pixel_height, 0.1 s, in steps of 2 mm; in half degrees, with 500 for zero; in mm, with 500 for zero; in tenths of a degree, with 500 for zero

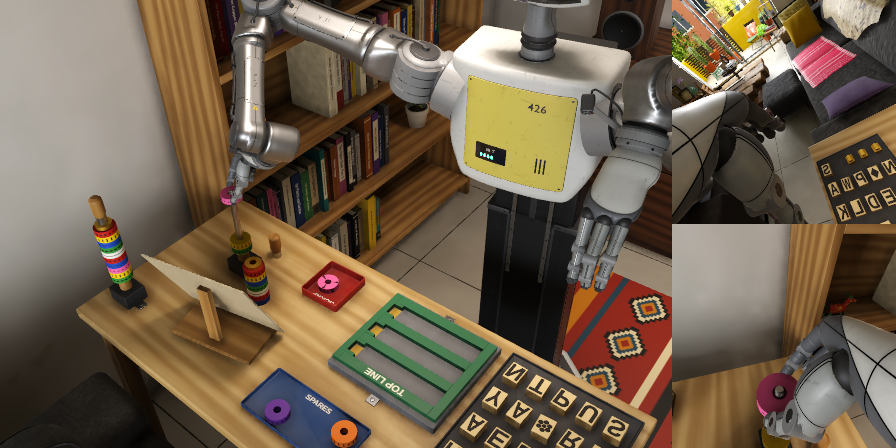R -308 940 1291, -48 87 -15, -24 3 97, 28, tips 13 18 134, 16 77 135, 7 48 68, -11 47 60. L 318 651 710, 0 100 0, 55 0 83, 104, tips 9 10 133, 25 -112 135, 6 -113 135, -11 -113 131. Base. Camera 1990, -4 63 77, 100 7 0

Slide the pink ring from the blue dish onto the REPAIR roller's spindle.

R232199511500500500484t500518497i502483496m500500500r500499500 L593249670 B500500500
